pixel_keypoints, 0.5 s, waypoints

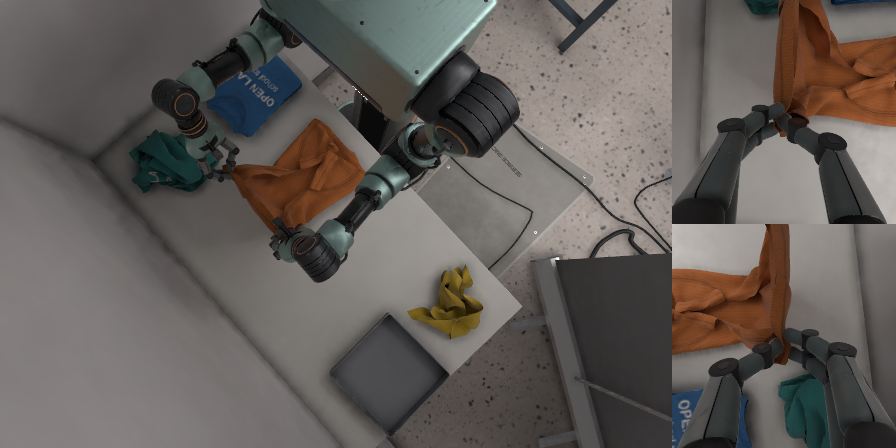R -263 -128 1144, 26 52 81, -74 65 -18, 0, tips 0 -8 142, 12 7 144, -12 9 145. L -122 28 1129, -37 -17 92, 74 -65 18, 0, tips 0 0 144, 12 -8 148, -12 -13 145. Base. Camera 1322, 0 -10 -99

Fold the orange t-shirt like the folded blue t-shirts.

R366373501393419501387426501t500521488i500485493m500481491 L461535501451515501444523501t500489494i500515493m500505498 B500500500
